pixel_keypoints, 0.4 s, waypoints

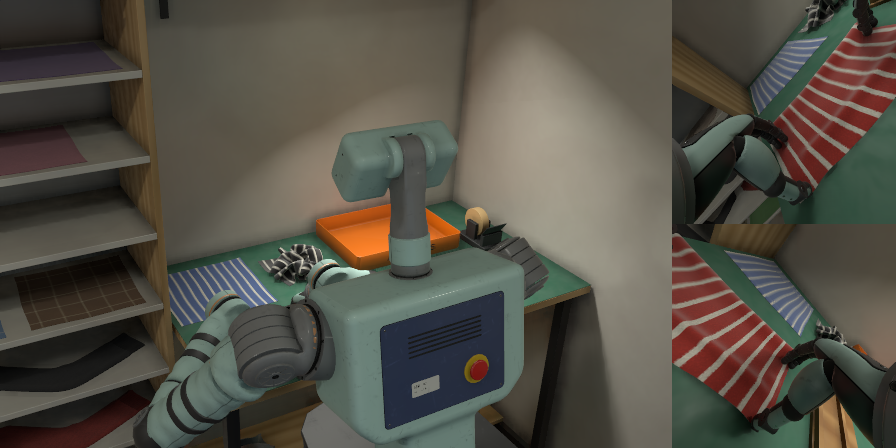R -78 240 1774, -3 89 46, -49 -41 77, 73, tips 13 -6 103, 18 79 105, 3 82 104. L -252 291 1662, -3 89 45, 48 41 -78, 59, tips 13 -2 104, 18 -74 105, 4 -73 105. Base. Camera 1013, 2 -90 -44

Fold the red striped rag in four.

R465585501472662507458639496t501519502i500490500m500494501 L381626503387704510380687495t501476499i499514500m500509500 B500500500
